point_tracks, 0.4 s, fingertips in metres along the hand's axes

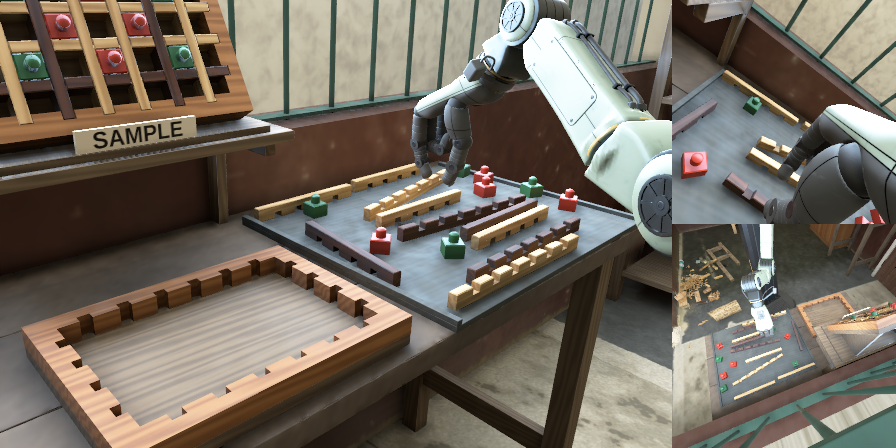R 161 -84 937, -3 93 37, -62 -30 72, 13, tips 20 34 148, 21 79 150, 8 53 90, -13 48 80. Base. Camera 393, 3 -93 -37
0: (444.5, 93.3, 0.893)
1: (444.9, 172.5, 0.926)
2: (429.4, 167.5, 0.949)
3 thumb: (0.020, 0.034, 0.148)
4 index: (0.021, 0.079, 0.150)
5 middle: (0.008, 0.053, 0.090)
6 ring: (-0.013, 0.048, 0.080)
base: (0.000, 0.000, 0.000)

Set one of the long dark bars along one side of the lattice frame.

0: (471.8, 112.0, 0.967)
1: (471.4, 185.0, 0.998)
2: (456.8, 179.5, 1.025)
3 thumb: (0.020, 0.033, 0.148)
4 index: (0.021, 0.080, 0.150)
5 middle: (0.008, 0.052, 0.091)
